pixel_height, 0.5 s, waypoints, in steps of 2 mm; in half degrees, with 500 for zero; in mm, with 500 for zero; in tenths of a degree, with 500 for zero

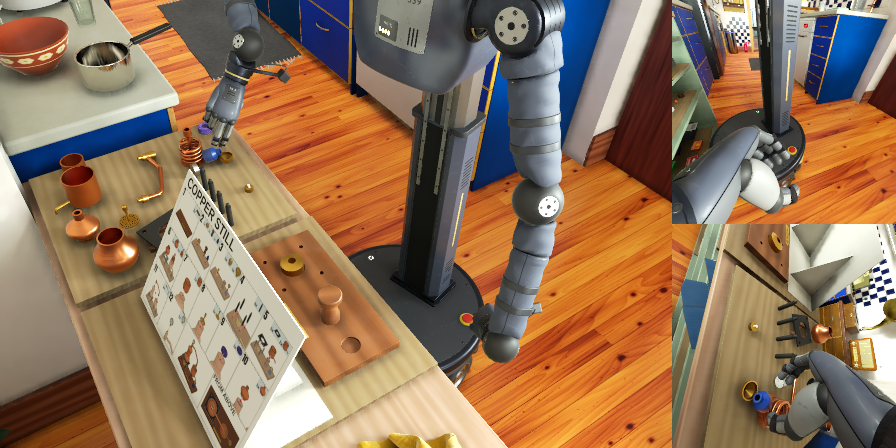R -282 848 1195, -41 89 19, -13 15 -98, 47, tips 15 16 124, 24 78 125, 7 78 126, -10 40 66, -22 39 60. L 404 1174 853, 55 79 29, 48 -1 -88, 37, tips 15 -21 124, 21 -72 126, 4 -73 125, -13 -73 121, -28 -75 109. Base. Camera 1758, 0 70 72, 100 0 0

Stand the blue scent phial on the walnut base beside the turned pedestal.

R218141439505471508501t500500500i500500500m500499500r500500500l500500500 L503325292500500500501t500500500i500500500m500500500r500500500l500500500 B500500500
